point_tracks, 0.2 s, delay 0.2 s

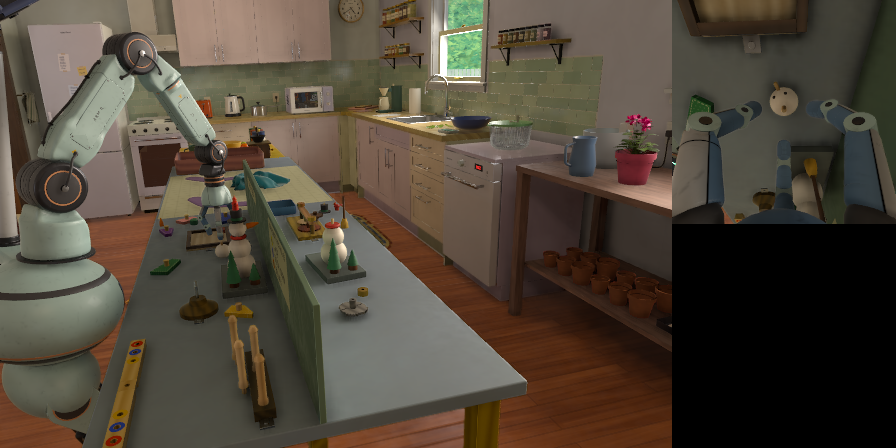R -362 24 1568, 4 96 29, 95 5 -30, 58, tips 0 -37 147, 32 19 147, -32 19 147. Base. Camera 554, -5 -95 -30
0: (215.0, 193.4, 1.533)
1: (208.3, 230.1, 1.580)
2: (230.5, 231.4, 1.557)
3: (0.000, -0.037, 0.147)
4: (0.032, 0.019, 0.147)
5: (-0.032, 0.019, 0.147)
base: (0.000, 0.000, 0.000)

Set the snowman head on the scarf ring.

0: (215.1, 195.4, 1.535)
1: (208.6, 231.9, 1.582)
2: (230.8, 233.2, 1.558)
4: (0.032, 0.018, 0.147)
